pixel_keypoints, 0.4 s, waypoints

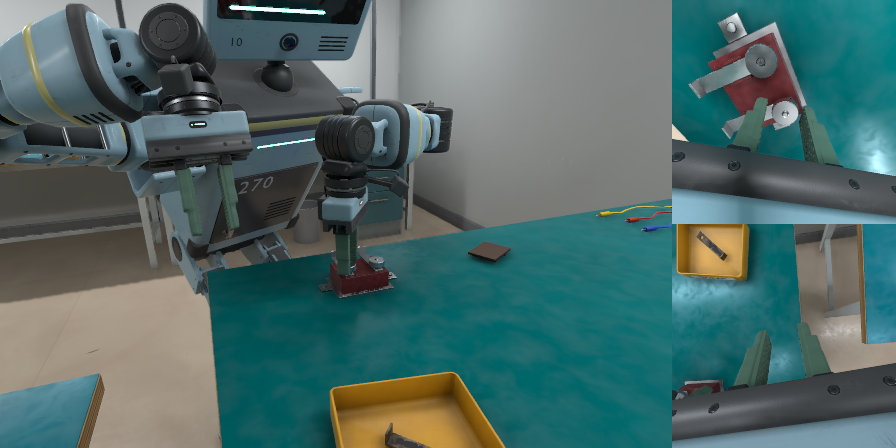R -139 -2 457, 20 98 -5, -90 17 -40, 30. L 20 64 687, 3 94 34, -29 33 -90, 36. Base. Camera 348, -2 -94 -34

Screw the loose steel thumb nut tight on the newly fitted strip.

R359345501 L509455500520564504502547497 B500500500
